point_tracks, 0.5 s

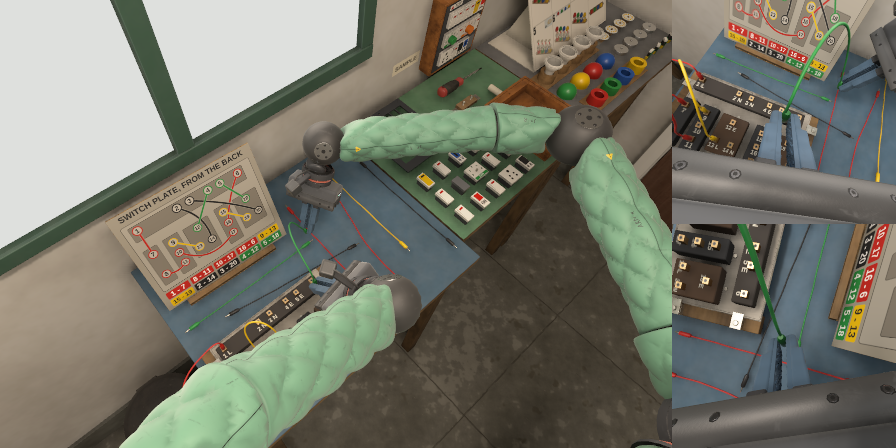R -66 5 1064, -20 82 54, -92 -35 19, 7. L -32 116 877, -56 -2 83, 63 -66 41, 7. Base. Camera 1028, 2 -52 -86
0: (315.4, 179.7, 0.999)
1: (311.8, 227.4, 1.061)
2: (300.9, 223.2, 1.066)
10: (356.5, 293.9, 0.778)
11: (322.8, 279.4, 0.882)
12: (313.5, 289.8, 0.871)
base: (0.000, 0.000, 0.000)

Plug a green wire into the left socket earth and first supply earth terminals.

0: (317.5, 231.4, 0.967)
1: (293.6, 276.9, 1.008)
2: (287.5, 270.7, 1.016)
10: (321.6, 335.5, 0.826)
11: (289.5, 321.5, 0.926)
12: (283.5, 329.7, 0.917)
